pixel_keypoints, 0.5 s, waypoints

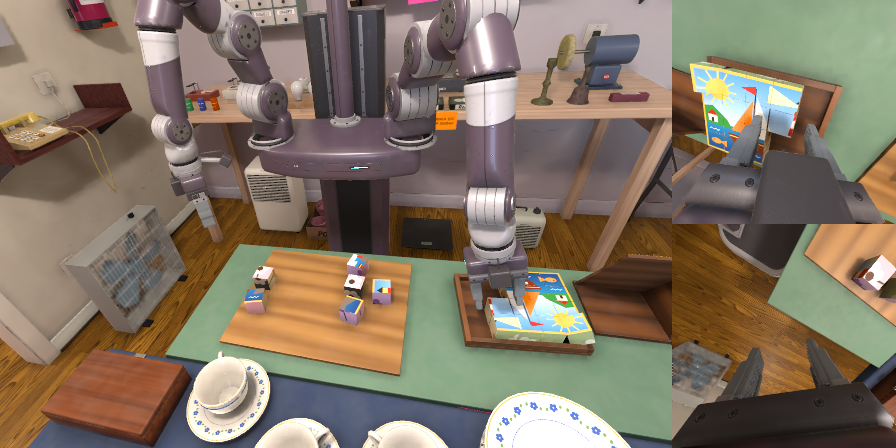R -328 -23 849, 9 80 59, 47 49 -73, 60. L 311 143 650, 31 78 54, -94 17 30, 60. Base. Camera 1357, -9 -80 -59

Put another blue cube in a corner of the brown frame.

R354422500 L565516543549576554583575572 B500500500
